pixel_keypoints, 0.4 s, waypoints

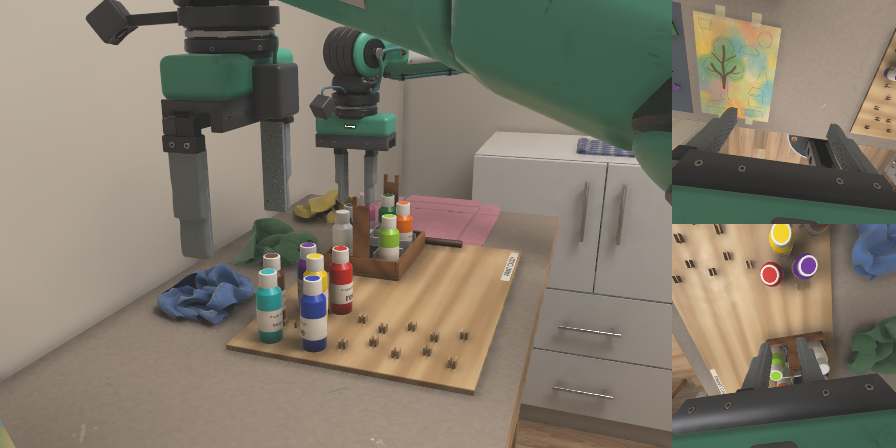R 31 -45 999, 2 95 30, -93 -9 35, 31. L -72 -6 501, 1 95 30, 37 -28 89, 110. Base. Camera 1242, -1 -95 -30

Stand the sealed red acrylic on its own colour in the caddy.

R504366431521494432488489434 L395244499443456499357527499 B500500500
